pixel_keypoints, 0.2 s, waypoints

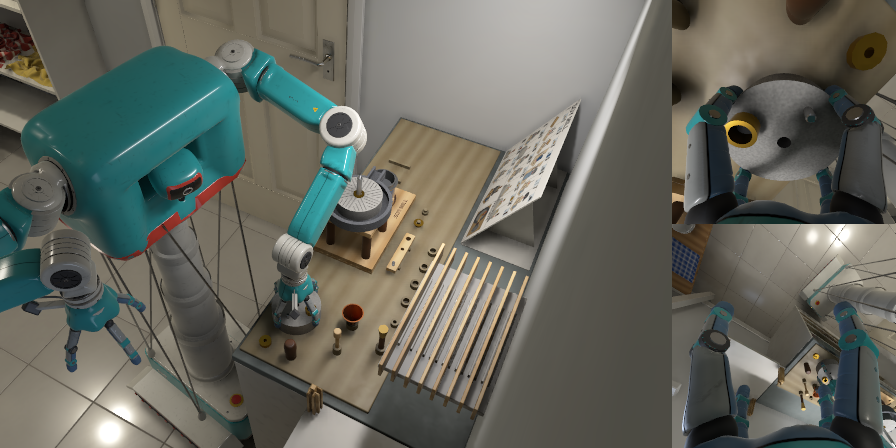R -392 191 1027, -1 65 76, 61 -60 52, 126, tips 0 -73 123, 72 0 123, 0 72 123, -72 0 123. L -96 202 1454, -1 65 76, -67 56 -49, 111, tips 0 63 124, 62 0 124, 0 -62 124, -62 0 124. Base. Camera 1279, 1 -65 -76

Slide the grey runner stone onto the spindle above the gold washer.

R251606500 L457569485444638486474589485t500457496i439500486m500561486r562500486 B500500500
